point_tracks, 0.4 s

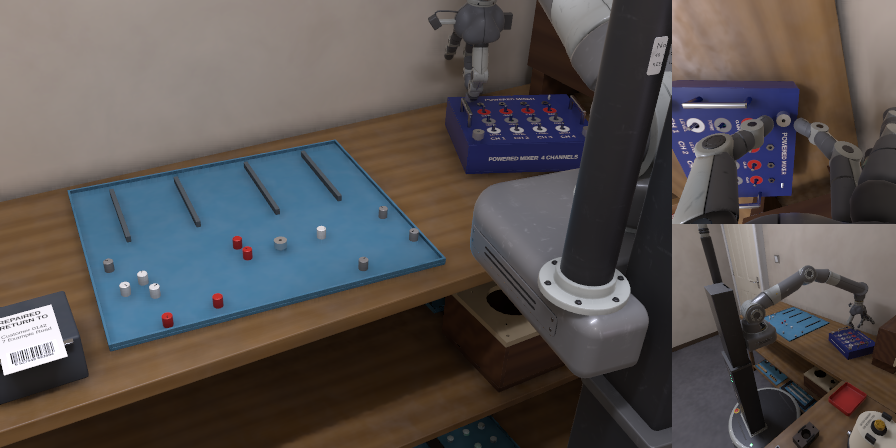R 285 -293 1627, -1 81 58, -3 -58 81, 27, tips 0 -27 176, 30 125 157, 0 24 178, -30 124 157. Base. Camera 1549, 0 -84 -55
0: (477.3, 27.8, 1.557)
1: (472.9, 87.8, 1.608)
2: (468.9, 78.0, 1.646)
3: (0.000, -0.027, 0.176)
4: (0.030, 0.125, 0.157)
5: (0.000, 0.024, 0.178)
6: (-0.030, 0.124, 0.157)
base: (0.000, 0.000, 0.000)

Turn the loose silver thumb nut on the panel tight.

0: (476.8, 29.5, 1.561)
1: (472.6, 89.5, 1.610)
2: (468.8, 79.9, 1.649)
